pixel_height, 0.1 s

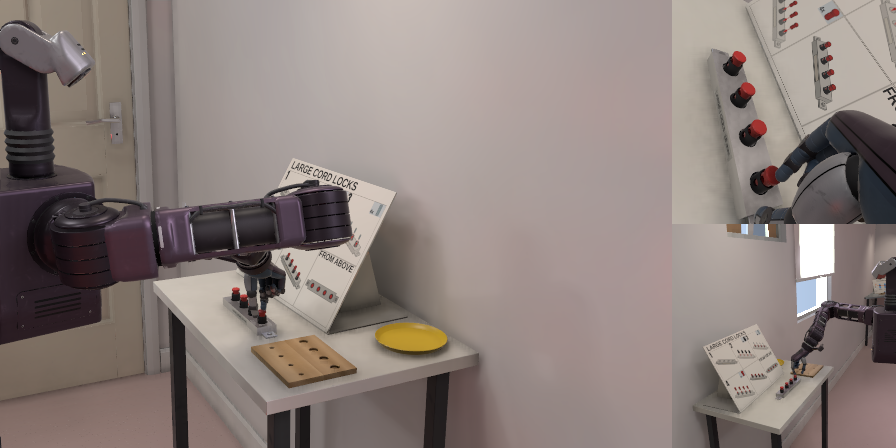R -133 531 1382, 0 100 1, 31 -1 95, 14, tips 13 21 104, 12 57 105, 6 37 63, -9 34 55, -18 33 50. Base. Camera 583, 1 25 97, 100 -2 0

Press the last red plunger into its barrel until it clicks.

R260303057499500500501t500500500i500501500m500500500r500500499l500500500 B500500500
